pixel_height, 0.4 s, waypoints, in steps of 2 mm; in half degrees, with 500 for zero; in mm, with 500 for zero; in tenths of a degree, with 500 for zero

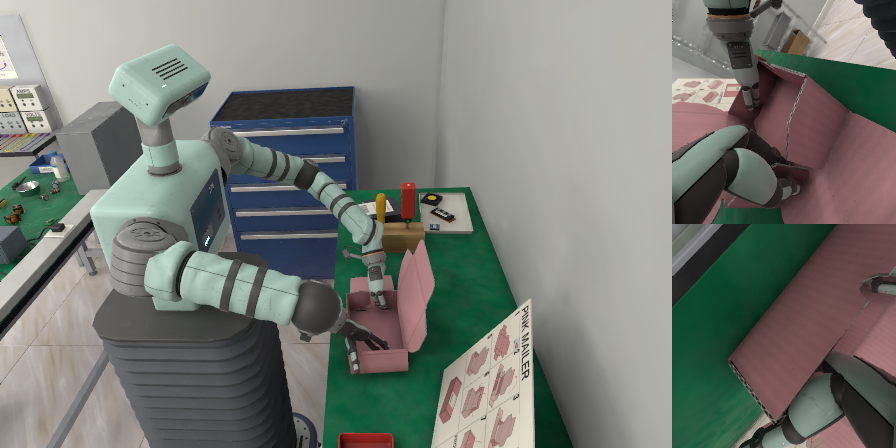R 34 869 737, 40 43 -81, 73 38 57, 81, tips 17 -8 104, 17 83 106, 4 90 105. L 73 894 959, 25 97 0, 1 0 100, 0, tips 12 -31 104, 18 -39 104, 4 -41 104. Base. Camera 1745, -3 55 84, 100 6 0

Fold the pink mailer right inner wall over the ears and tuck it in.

R372373437498504497486t502501500i497491501m501500500 L382310425500502500501t500502500i500498501m500498500 B500500500
